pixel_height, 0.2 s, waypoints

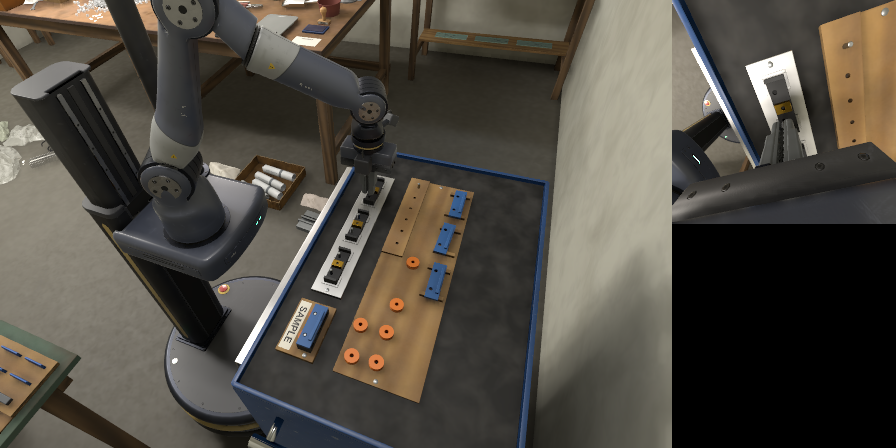R 32 638 681, 0 100 0, 93 0 -38, 4. Base. Camera 678, -5 74 67, 100 7 0

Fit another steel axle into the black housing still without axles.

R368189035500500500496
